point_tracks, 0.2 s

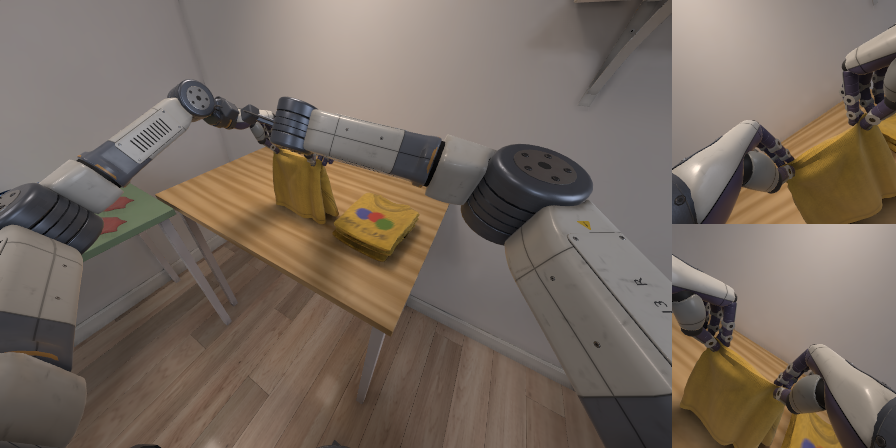R -56 -166 580, -8 41 91, 36 -84 41, 1, tips 16 41 124, 22 54 127, 5 58 125, -12 49 121, -28 50 109. L -166 -219 639, 33 56 76, -57 76 -31, 0, tips 16 -38 124, 22 -53 126, 4 -54 126, -13 -47 122, -28 -49 109. Base. Head 9 40. Camera 454, 0 -77 -64
0: (312.9, 120.2, 0.471)
1: (311.9, 161.6, 0.575)
2: (315.1, 155.8, 0.584)
3: (0.016, 0.041, 0.124)
4: (0.022, 0.054, 0.127)
5: (0.005, 0.058, 0.125)
6: (-0.012, 0.049, 0.121)
7: (-0.028, 0.050, 0.109)
10: (250.9, 105.8, 0.548)
11: (274.6, 148.5, 0.636)
12: (279.2, 143.8, 0.642)
13: (0.016, -0.038, 0.124)
14: (0.022, -0.053, 0.126)
15: (0.004, -0.054, 0.126)
16: (-0.013, -0.047, 0.122)
17: (-0.028, -0.049, 0.109)
base: (0.000, 0.000, 0.000)
head: (0.160, 0.700)

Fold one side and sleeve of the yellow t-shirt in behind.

0: (307.5, 121.0, 0.460)
1: (307.0, 163.7, 0.563)
2: (310.3, 158.2, 0.572)
3: (0.020, 0.078, 0.103)
4: (0.018, 0.027, 0.114)
5: (0.005, 0.049, 0.121)
6: (-0.012, 0.049, 0.122)
7: (-0.028, 0.051, 0.109)
10: (245.9, 106.6, 0.538)
11: (269.7, 150.6, 0.624)
12: (274.5, 146.1, 0.631)
13: (0.021, -0.075, 0.104)
14: (0.019, -0.029, 0.115)
15: (0.005, -0.042, 0.120)
17: (-0.027, -0.049, 0.109)
